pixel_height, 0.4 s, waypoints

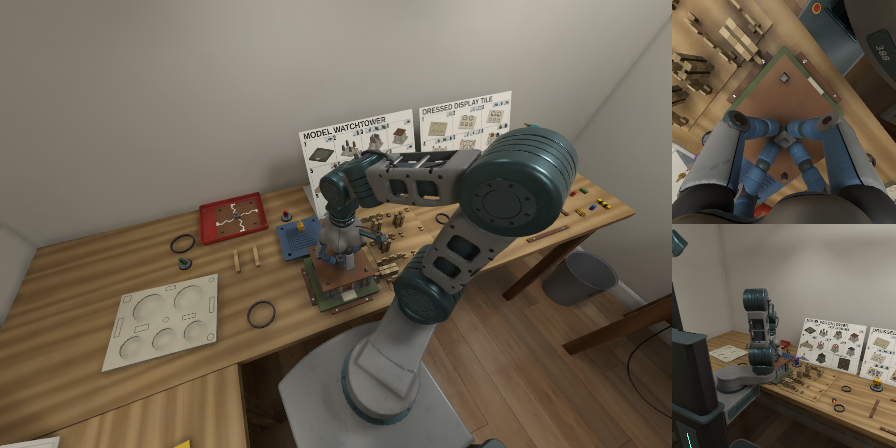R 13 599 389, 0 100 0, -94 0 -34, 27, tips 0 -22 155, 20 0 155, 0 24 155, -23 0 155. Base. Camera 706, 0 76 65, 100 0 0

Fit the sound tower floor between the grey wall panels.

R343250134500500500517t500491503i514500504m500508504r490500504 B500500500
